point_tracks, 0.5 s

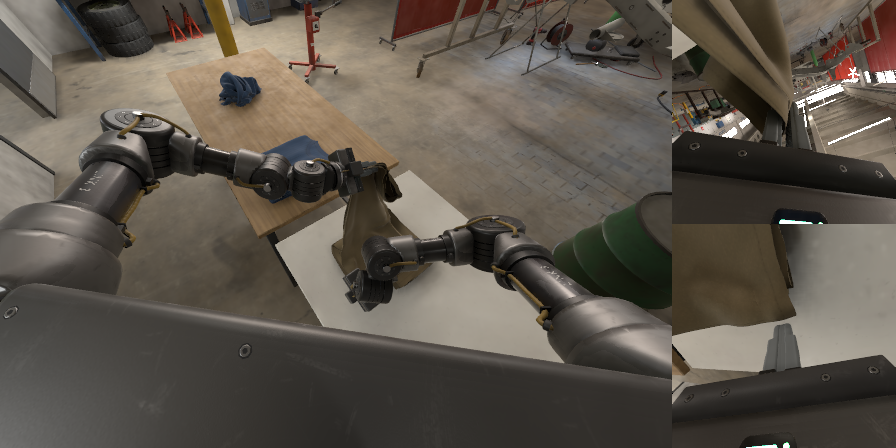R 57 216 717, -14 33 93, 56 81 -20, 0. L 99 -155 616, 78 -29 56, -30 -95 -9, 6. Base. Head 8 58. Camera 778, 0 -53 -85
0: (362.6, 288.1, 0.605)
1: (351.1, 287.7, 0.719)
2: (354.7, 293.1, 0.715)
10: (337.5, 173.9, 0.549)
11: (369.7, 161.8, 0.615)
12: (372.4, 171.1, 0.617)
base: (0.000, 0.000, 0.000)
head: (0.138, 1.011)

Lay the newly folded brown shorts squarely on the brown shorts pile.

0: (369.2, 293.9, 0.566)
1: (354.6, 290.2, 0.680)
2: (358.3, 295.9, 0.677)
10: (337.6, 174.0, 0.549)
11: (369.9, 162.1, 0.614)
12: (372.5, 170.9, 0.617)
